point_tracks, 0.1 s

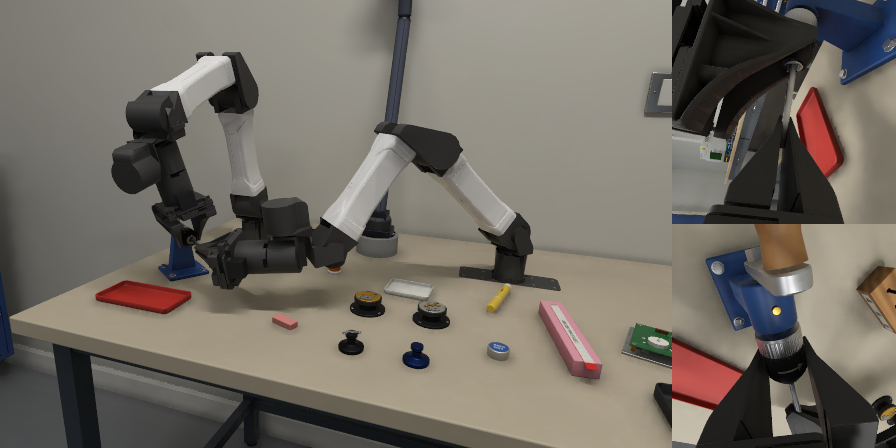R -289 29 878, 20 89 40, 78 -40 49, 34. L -244 44 815, -99 4 17, 10 93 36, 5. Camera 1148, 3 -96 -26
0: (165.7, 180.6, 0.829)
1: (174.2, 243.4, 0.865)
2: (200.0, 232.1, 0.891)
10: (263.9, 245.1, 0.795)
11: (201.9, 253.6, 0.819)
12: (199.1, 241.2, 0.811)

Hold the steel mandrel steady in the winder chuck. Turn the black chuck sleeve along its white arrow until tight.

0: (173.7, 178.2, 0.837)
1: (176.1, 241.1, 0.866)
2: (197.8, 234.5, 0.890)
10: (263.9, 245.1, 0.795)
11: (201.7, 252.6, 0.819)
12: (199.3, 242.3, 0.811)
